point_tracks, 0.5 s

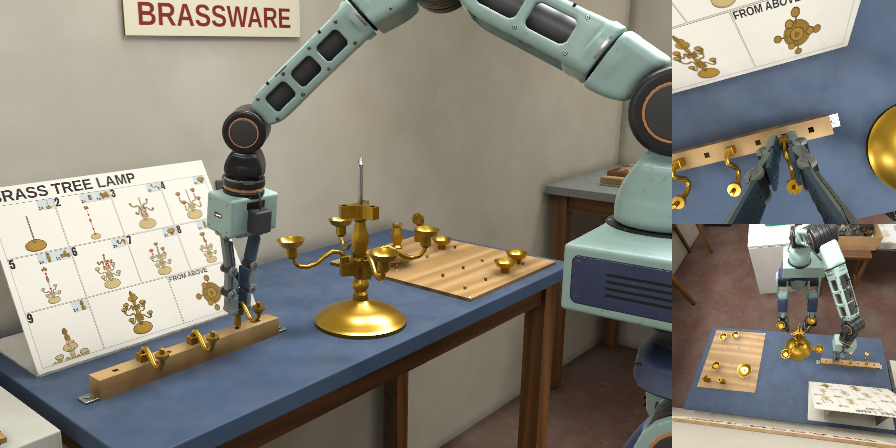R -159 122 1174, -9 94 32, 68 -17 71, 13. Base. Camera 460, -1 -97 -23
0: (240.6, 228.6, 1.136)
1: (228.6, 301.0, 1.163)
2: (244.6, 296.0, 1.186)
base: (0.000, 0.000, 0.000)

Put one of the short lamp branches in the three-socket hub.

0: (241.5, 172.6, 1.156)
1: (233.3, 246.0, 1.177)
2: (237.7, 243.0, 1.196)
